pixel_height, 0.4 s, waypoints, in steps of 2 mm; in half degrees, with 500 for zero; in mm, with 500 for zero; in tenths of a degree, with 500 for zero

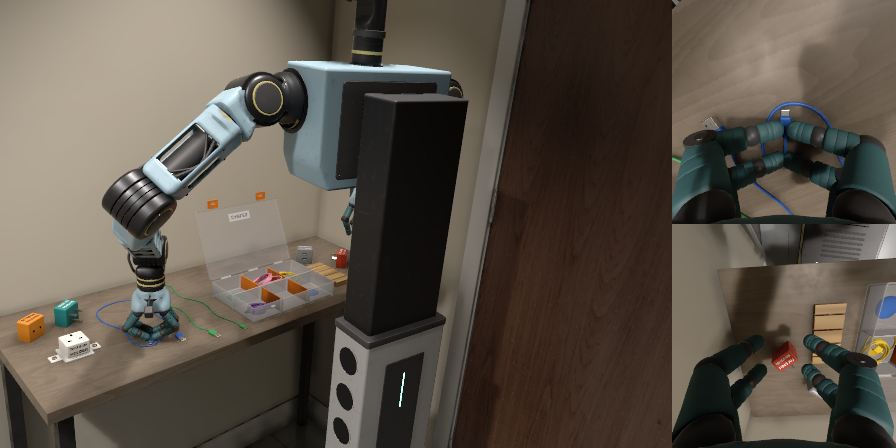R 119 568 1602, 0 100 0, -74 0 -67, 40, tips 19 -28 131, 19 28 131, -19 28 131, -19 -28 131. L -364 710 1152, 0 100 0, -98 0 -22, 1, tips 19 10 107, 19 -8 107, -19 -6 111, -19 5 111. Base. Camera 1465, 3 33 95, 100 -8 0

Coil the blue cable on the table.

R359230448501500500501t500500500i500500500m500500500r500500500 L151340376501414500499t500496498i500507495m500512490r500488490 B500500500
